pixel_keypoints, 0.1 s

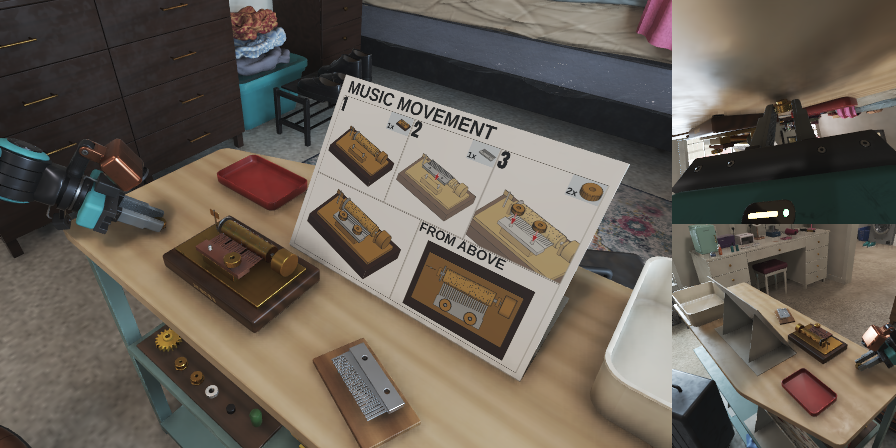R -327 -8 845, 77 33 54, -27 -60 75, 23. Camera 1304, 1 -78 -62

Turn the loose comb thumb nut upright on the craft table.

R250459504321498513320488492
